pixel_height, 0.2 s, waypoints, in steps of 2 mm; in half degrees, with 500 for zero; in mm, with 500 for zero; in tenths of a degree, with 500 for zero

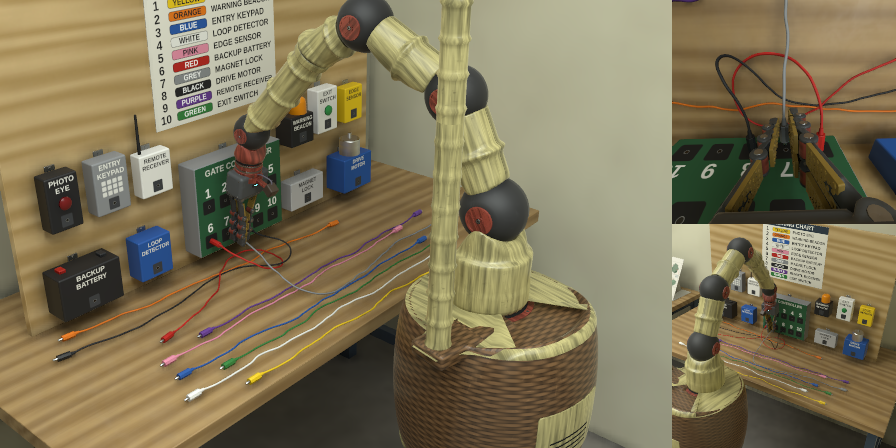R -229 885 1790, -14 98 12, -64 0 -77, 12. Base. Camera 1733, 0 43 90, 100 0 0

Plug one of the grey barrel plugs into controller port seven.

R239233425500500500488 B500500500
